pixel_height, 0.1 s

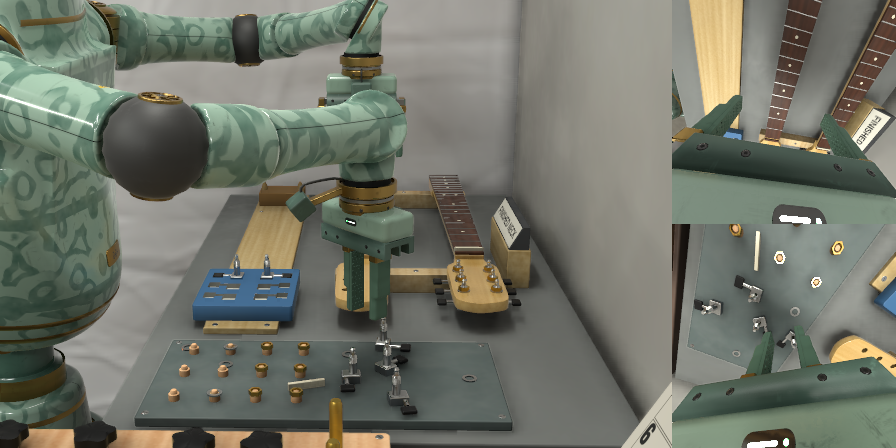R 34 397 987, 0 100 0, -64 0 76, 30. L 40 305 1435, 0 100 -1, 100 -1 -3, 110. Base. Camera 469, 0 29 96, 100 1 0

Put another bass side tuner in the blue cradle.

R384318066499494500500 L361148164 B500500500
